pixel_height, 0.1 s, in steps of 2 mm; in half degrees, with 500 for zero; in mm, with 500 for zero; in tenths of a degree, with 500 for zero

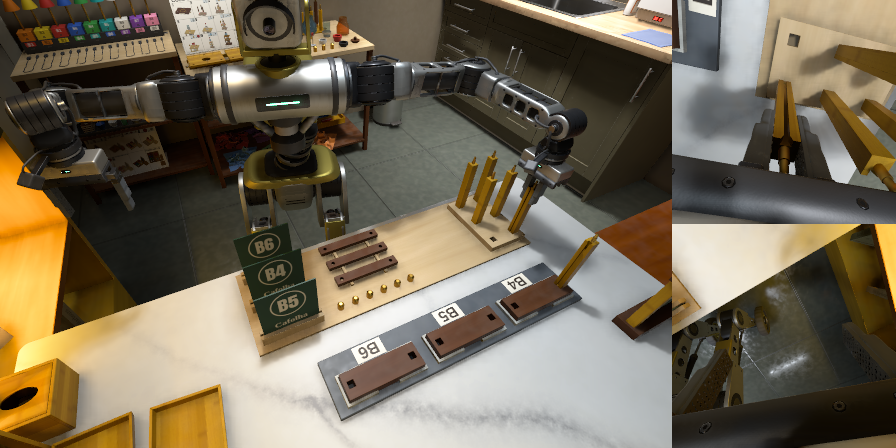R -495 479 533, 0 100 0, -99 0 -16, 110. L 499 604 695, 0 100 0, -41 0 91, 20. Base. Camera 1512, -1 71 71, 100 1 0

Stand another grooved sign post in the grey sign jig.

L529195455500500500481 B500500500
